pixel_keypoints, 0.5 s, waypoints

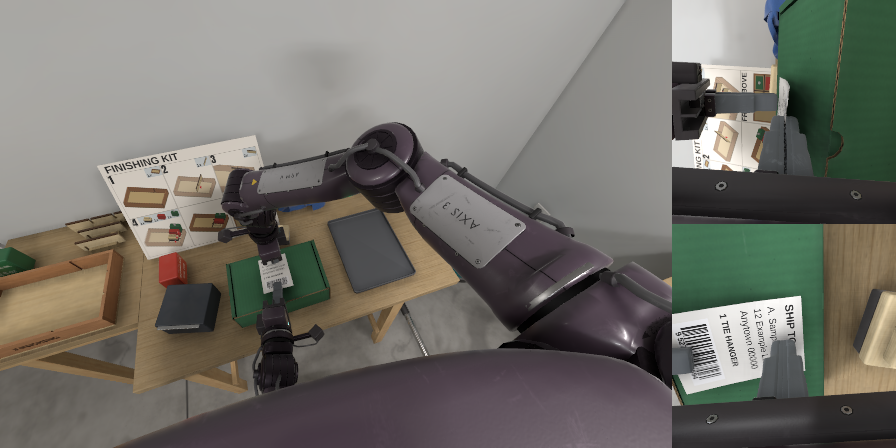R -169 94 746, 0 58 81, -32 -77 55, 0. L -148 163 694, -16 -62 77, 4 77 64, 0. Camera 1566, 0 -58 -81

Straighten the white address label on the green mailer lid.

R429521514439559513437550513 L441660502443601509441588495
